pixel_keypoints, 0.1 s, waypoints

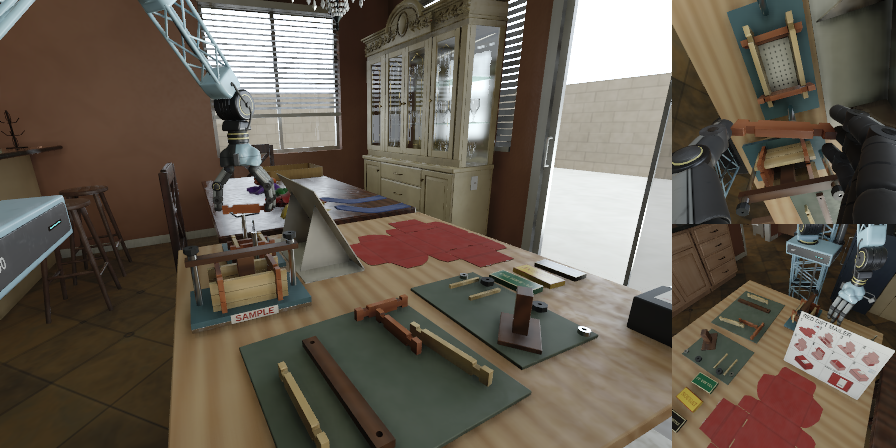R -272 -63 1013, 3 95 30, 100 -6 7, 136, tips 0 -81 176, 30 68 178, 0 78 178, -30 69 179. Base. Camera 439, -4 -96 -29

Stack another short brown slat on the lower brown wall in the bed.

R403408555384467549429462559t500506501i500500500m500489502r500501500 B500500500
